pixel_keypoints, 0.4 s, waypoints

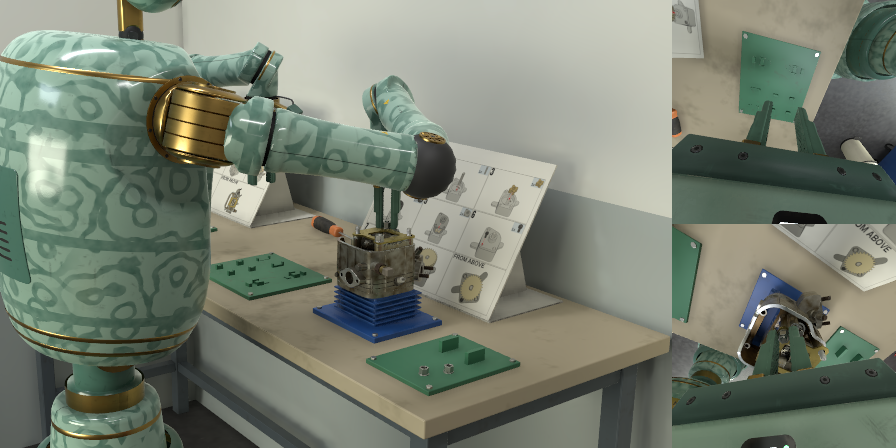R 89 -5 1704, 0 96 26, 98 5 -20, 15. L -142 -89 1853, -1 96 27, -81 14 -56, 30. Base. Camera 606, 1 -97 -26

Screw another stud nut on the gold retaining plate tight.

R551394500535492501563495499 L425336500414431500436427500 B500500500
